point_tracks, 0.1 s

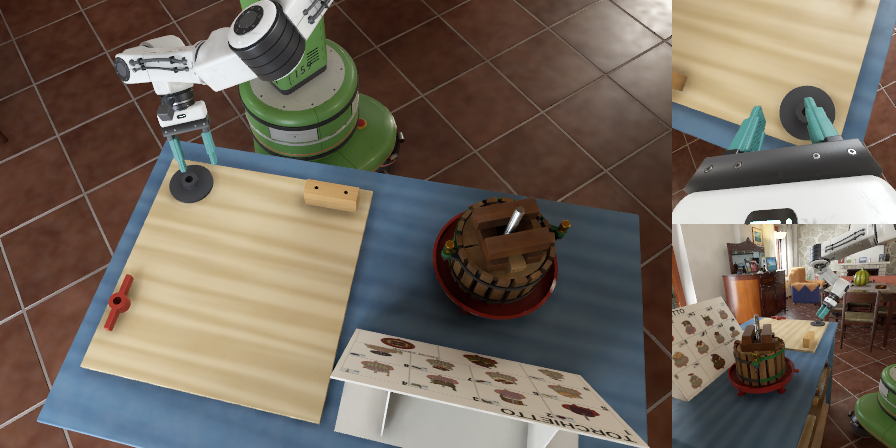R -300 -135 1147, 19 89 42, -97 23 -6, 56. Base. Camera 1014, -5 -47 -88
0: (179.9, 106.9, 1.097)
1: (214.2, 157.1, 1.150)
2: (179.7, 165.0, 1.145)
base: (0.000, 0.000, 0.000)

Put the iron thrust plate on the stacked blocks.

0: (172.1, 107.6, 1.115)
1: (203.0, 159.0, 1.165)
2: (168.7, 164.1, 1.164)
